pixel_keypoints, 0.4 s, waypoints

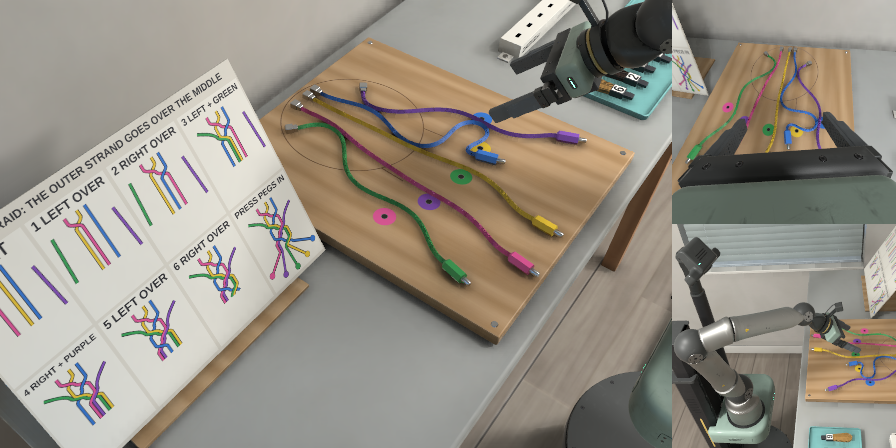R 247 -192 978, -68 23 70, 40 -69 61, 110. Camera 751, 0 -66 -75

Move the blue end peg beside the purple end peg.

R743283532
